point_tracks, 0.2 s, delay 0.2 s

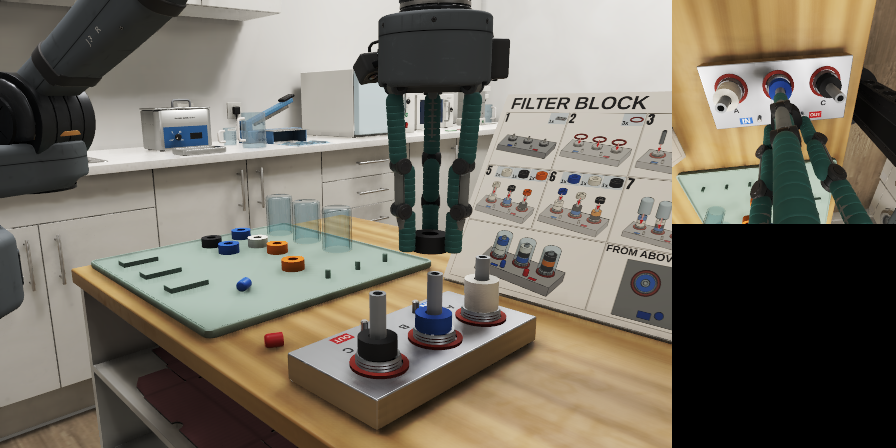R 91 10 540, 2 97 22, -16 22 -96, 33. Base. Camera 267, -2 -98 -22
0: (432.0, 105.8, 0.513)
1: (429.1, 226.9, 0.566)
2: (429.4, 240.2, 0.514)
base: (0.000, 0.000, 0.000)

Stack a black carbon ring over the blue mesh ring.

0: (435.5, 123.7, 0.514)
1: (433.8, 243.8, 0.564)
2: (434.6, 257.4, 0.516)
